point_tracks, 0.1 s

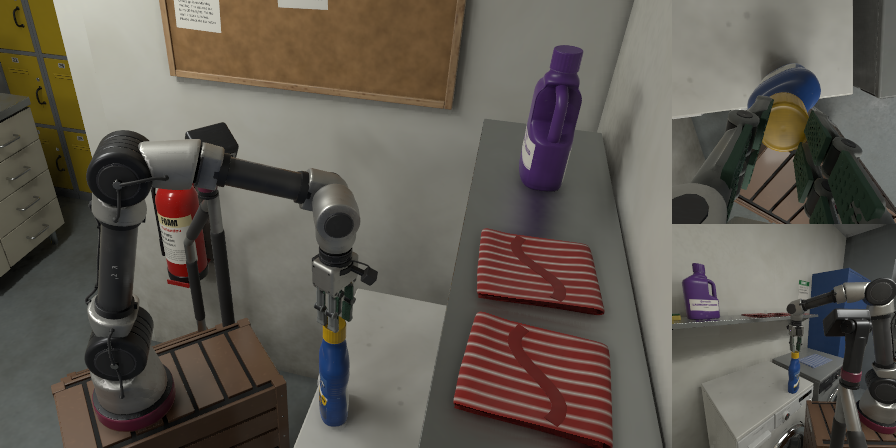R -2 185 1201, -1 83 56, -65 42 -63, 31. Camera 1121, 1 -83 -56
0: (334.4, 267.3, 1.134)
1: (341.8, 307.1, 1.218)
2: (325.6, 320.0, 1.185)

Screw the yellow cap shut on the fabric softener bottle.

0: (334.4, 268.0, 1.136)
1: (341.8, 307.7, 1.219)
2: (325.6, 320.6, 1.187)
